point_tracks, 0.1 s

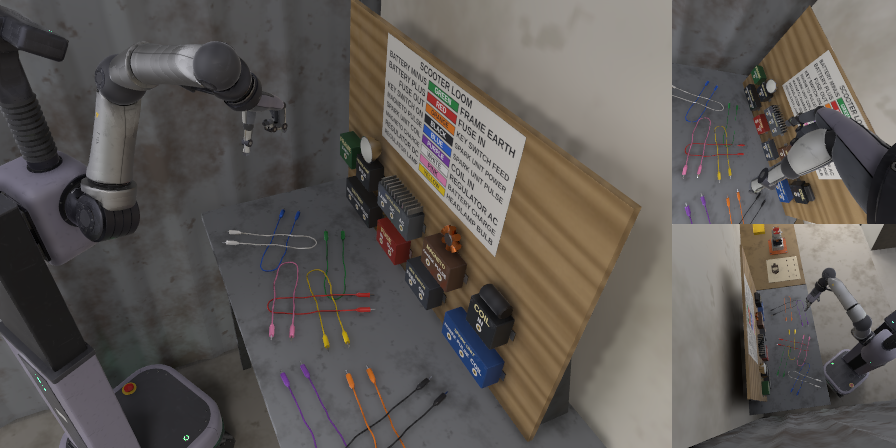R -128 -155 969, 0 76 65, 60 -51 61, 61, tips 13 -11 103, 13 89 104, 5 37 63, -9 34 55. Base. Camera 1062, 0 -76 -65
0: (258.6, 75.8, 0.891)
1: (249.2, 147.4, 0.944)
2: (279.6, 128.9, 0.993)
3: (0.013, -0.011, 0.103)
4: (0.013, 0.089, 0.104)
5: (0.005, 0.037, 0.063)
6: (-0.009, 0.034, 0.055)
base: (0.000, 0.000, 0.000)

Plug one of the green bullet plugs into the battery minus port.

0: (258.8, 75.7, 0.892)
1: (249.5, 147.3, 0.945)
2: (279.8, 128.8, 0.994)
3: (0.013, -0.010, 0.103)
4: (0.014, 0.089, 0.104)
base: (0.016, -0.002, 0.118)
